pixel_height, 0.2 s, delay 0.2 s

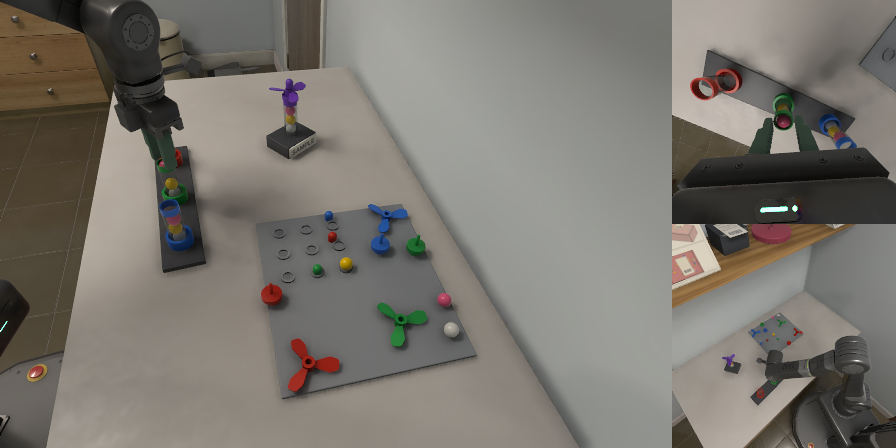R -281 462 590, 0 100 0, 75 0 -66, 31. Base. Camera 573, 3 72 69, 100 -5 0

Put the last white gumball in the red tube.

R163155114500500500502 B500500500
